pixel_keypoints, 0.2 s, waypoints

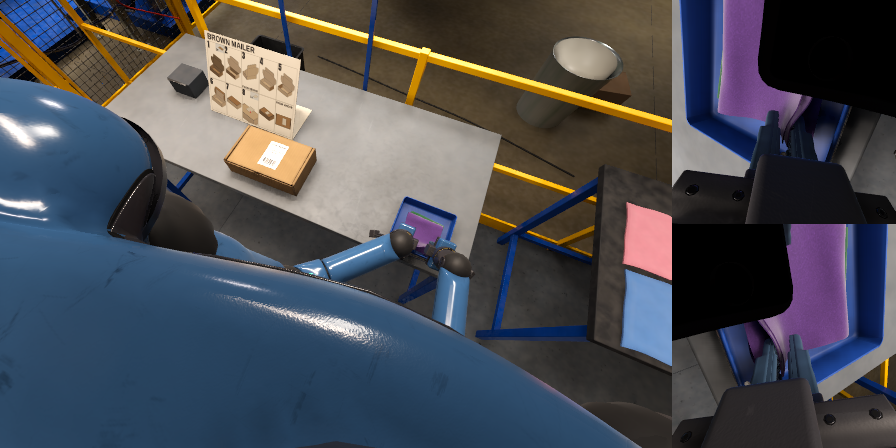R 331 81 899, 10 -14 99, 36 -92 -16, 13. L 242 43 915, 32 -5 95, -36 92 17, 13. Base. Camera 896, 0 -40 -92

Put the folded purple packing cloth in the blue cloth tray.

R605547500 L565522500565525501570508499 B500500500
